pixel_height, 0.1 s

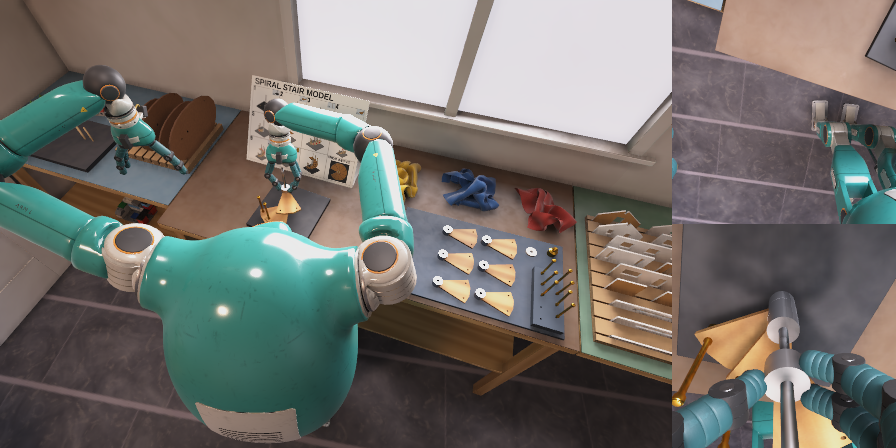R -157 855 745, 0 96 -28, 100 -2 -6, 18, tips 0 -18 145, 12 17 146, -12 17 146. L -457 665 639, 0 100 0, 100 0 -6, 126, tips 0 75 145, 12 -74 147, -12 -74 147. Base. Camera 992, 0 82 58, 100 0 0

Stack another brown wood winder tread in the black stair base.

R285191106500500500485t500512495i500491497m500490496 L152167326500500500500
